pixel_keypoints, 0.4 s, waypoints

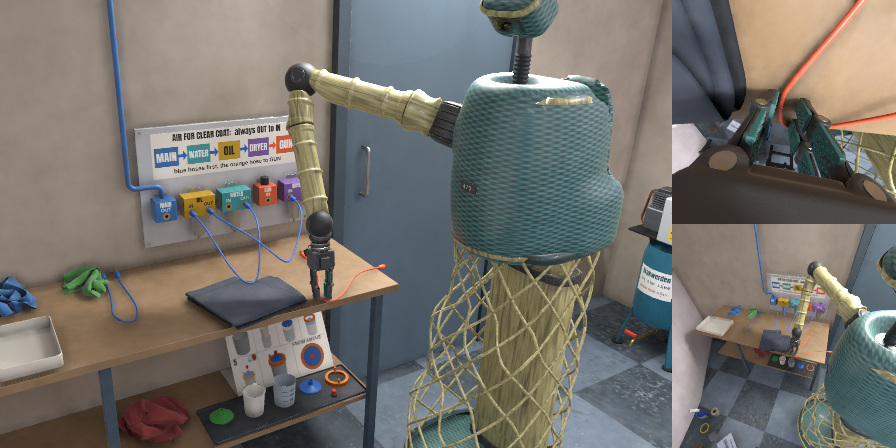R -46 226 2033, 3 98 21, 94 -10 32, 26. Base. Camera 1774, 3 -93 -36

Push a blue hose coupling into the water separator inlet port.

R484533497 B500500500
